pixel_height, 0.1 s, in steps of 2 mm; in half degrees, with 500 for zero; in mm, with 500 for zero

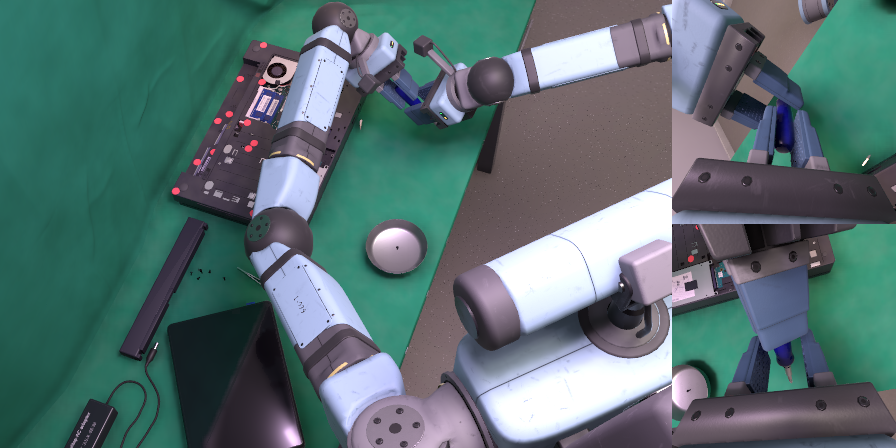R 88 1357 986, -60 74 29, 44 0 90, 36. L 60 1339 999, 67 67 -33, -73 67 -13, 19. Camera 2236, -4 87 49, 100 4 0

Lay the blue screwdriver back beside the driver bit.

R421105440500500500464 L404093449500500500482
